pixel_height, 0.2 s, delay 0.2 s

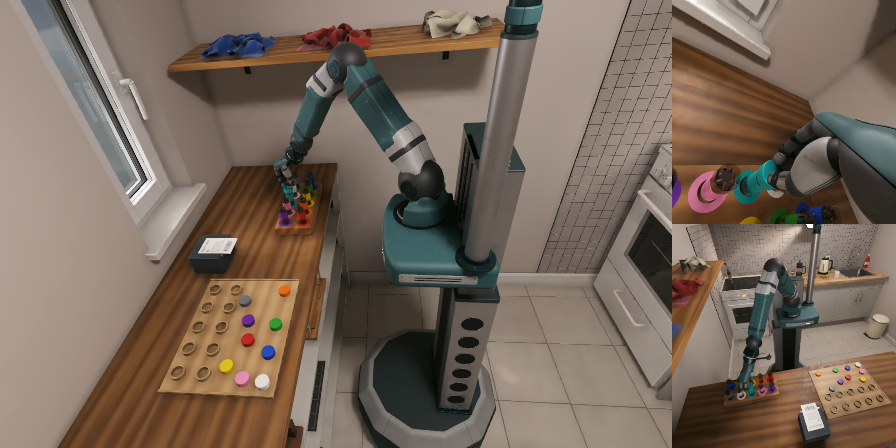R -262 739 1185, -1 100 1, -72 -1 69, 10, tips 15 34 124, 21 59 125, 4 59 125. Base. Camera 870, -6 62 78, 100 10 0

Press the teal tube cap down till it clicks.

R285181148499499499549t502470499i500518500m500521501 B500500500
